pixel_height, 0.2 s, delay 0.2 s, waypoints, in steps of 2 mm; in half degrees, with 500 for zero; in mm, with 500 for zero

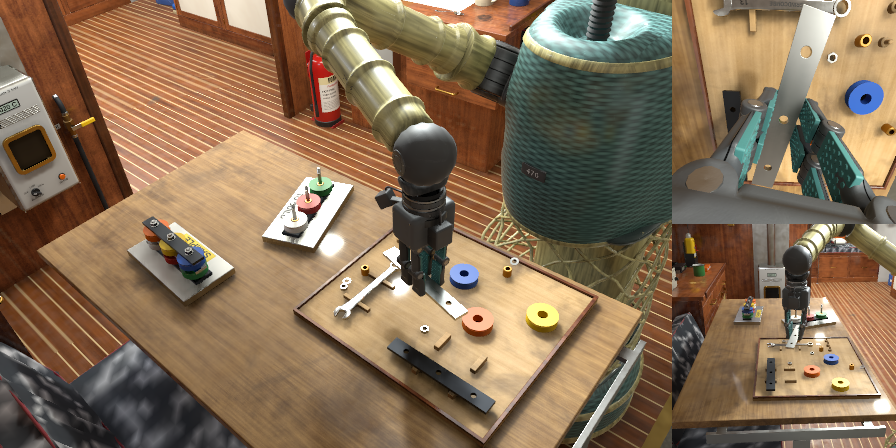R 79 683 668, -1 100 -1, 85 1 53, 26. Camera 1653, -6 64 76, 100 9 0

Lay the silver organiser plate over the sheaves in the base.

R376234485501537500492
